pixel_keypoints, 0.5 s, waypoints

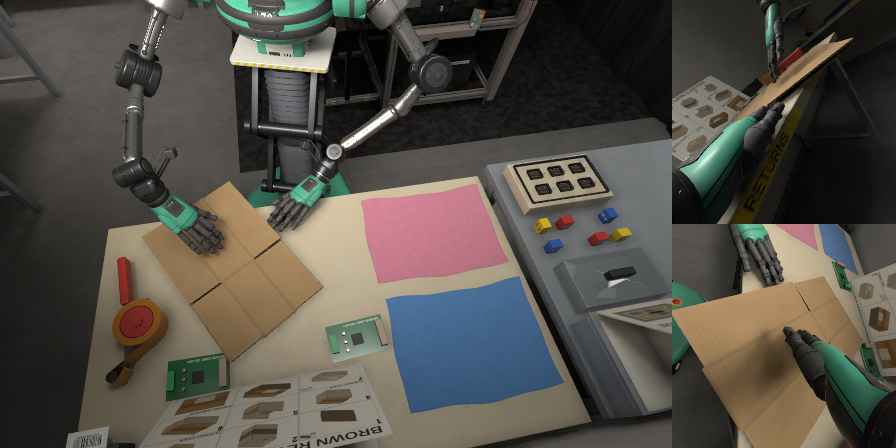R -398 8 1007, -24 42 87, 87 48 1, 29, tips 56 104 74, 27 143 97, 5 153 102, -18 145 97, -40 121 88. L -122 -27 1128, -24 72 66, 62 -41 67, 30, tips 56 -104 74, 27 -143 96, 5 -154 101, -18 -145 97, -39 -120 89. Base. Camera 1711, 0 -51 -86

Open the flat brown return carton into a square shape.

R350493490349515493363526492t500500500i501499500m500500500l500502497 L466439500465479503452491497t500501500i500500500m499500500r500500500l500498497 B500500500
